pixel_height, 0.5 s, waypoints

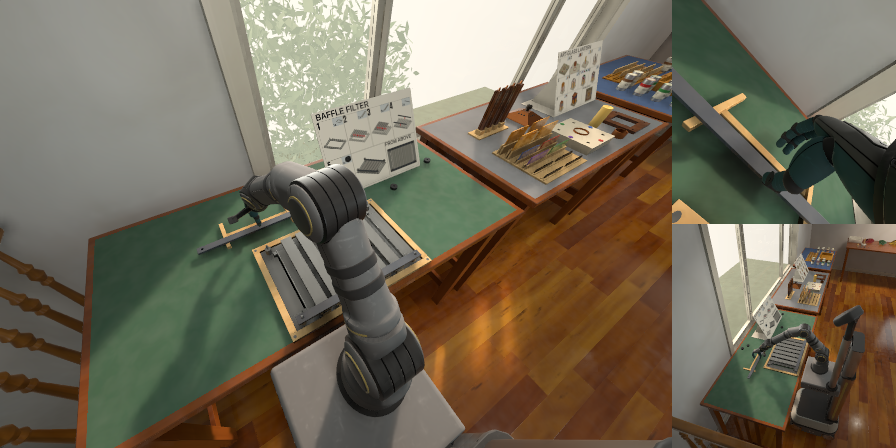R -252 591 528, 0 100 0, -51 0 86, 36, tips 13 15 104, 20 64 105, 5 63 105. Base. Camera 651, 0 76 65, 100 0 0

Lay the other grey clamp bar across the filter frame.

R258223028500501500501t500500500i500500500m500500500
